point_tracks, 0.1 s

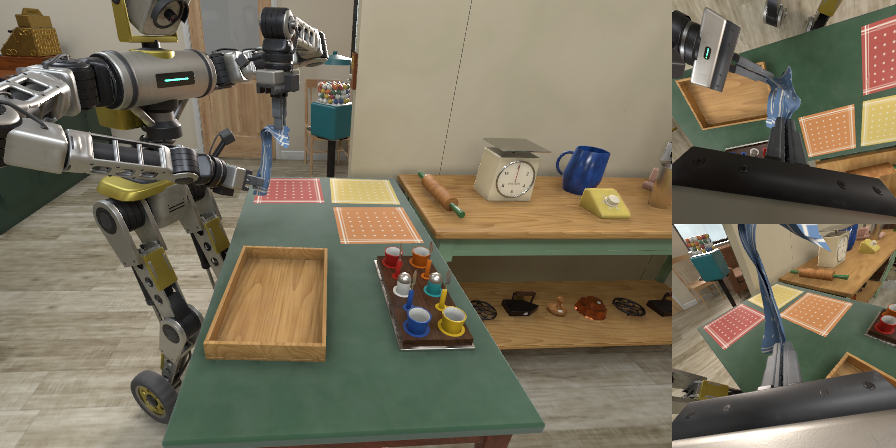R -195 -106 903, 54 5 84, 81 26 -53, 2. L -133 -238 869, -4 89 45, 40 -40 82, 2. Base. Camera 543, 4 -89 -46
0: (216.9, 172.2, 0.802)
1: (253.2, 179.3, 0.909)
2: (259.3, 181.1, 0.897)
10: (277.4, 68.3, 0.814)
11: (281.3, 122.1, 0.878)
12: (276.5, 123.7, 0.860)
base: (0.000, 0.000, 0.000)

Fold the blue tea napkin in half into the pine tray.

0: (216.8, 169.8, 0.791)
1: (252.3, 180.7, 0.899)
2: (258.1, 182.1, 0.889)
10: (277.7, 68.6, 0.819)
11: (281.0, 122.1, 0.882)
12: (277.5, 123.7, 0.865)
